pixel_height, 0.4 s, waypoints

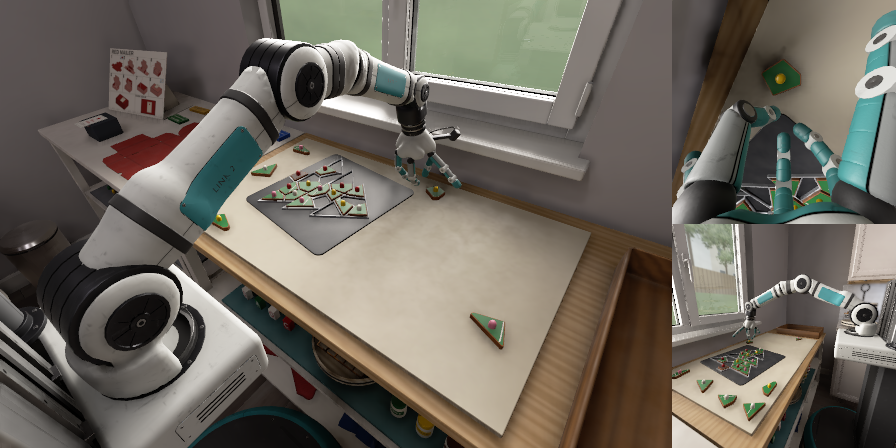R 194 532 837, 17 98 9, -87 20 -46, 25, tips 0 -21 147, 113 -36 129, 12 16 147, -12 16 146, -113 -37 129. Base. Camera 613, -5 63 77, 100 7 0

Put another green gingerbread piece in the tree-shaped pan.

R436176072500500501501t500500501i500500500m500500500r500500500l500501500 B500500500
